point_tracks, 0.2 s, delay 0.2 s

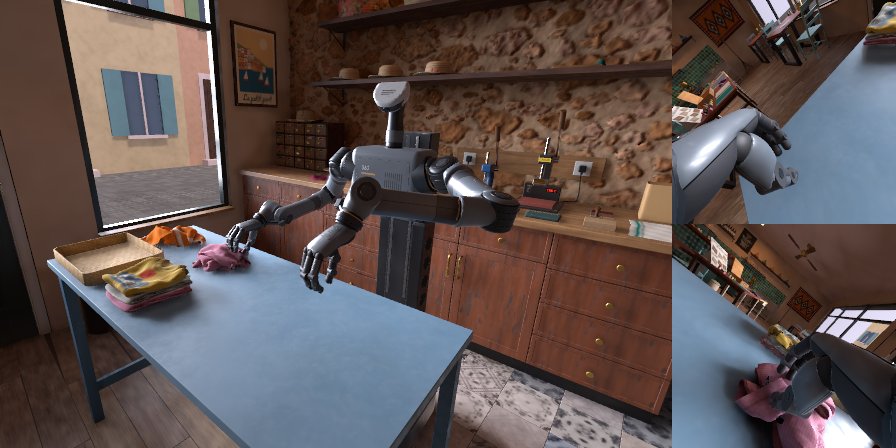R -374 100 1340, -32 94 -10, -54 -27 -80, 28, tips 17 24 124, 26 69 125, 6 69 124, -15 69 121. L -35 129 793, -3 95 30, 81 -15 57, 28, tips 17 -25 123, 26 -69 125, 6 -70 124, -15 -69 121. Base. Camera 562, 2 -95 -30
0: (249.2, 219.7, 1.353)
1: (243.3, 250.0, 1.359)
2: (233.9, 247.4, 1.321)
3: (0.017, 0.024, 0.124)
4: (0.026, 0.069, 0.125)
5: (0.006, 0.069, 0.124)
6: (-0.015, 0.069, 0.121)
10: (320.9, 229.7, 0.757)
11: (328.5, 276.6, 0.807)
12: (311.2, 281.7, 0.780)
13: (0.017, -0.025, 0.123)
14: (0.026, -0.069, 0.125)
15: (0.006, -0.070, 0.124)
16: (-0.015, -0.069, 0.121)
base: (0.000, 0.000, 0.000)

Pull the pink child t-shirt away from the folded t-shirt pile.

0: (249.2, 219.9, 1.353)
1: (242.5, 250.0, 1.356)
2: (234.7, 247.9, 1.324)
3: (0.017, 0.029, 0.124)
4: (0.026, 0.064, 0.125)
5: (0.006, 0.064, 0.124)
6: (-0.015, 0.064, 0.121)
10: (321.0, 229.6, 0.757)
11: (328.6, 276.6, 0.807)
12: (311.2, 281.7, 0.780)
14: (0.025, -0.069, 0.125)
16: (-0.014, -0.070, 0.121)
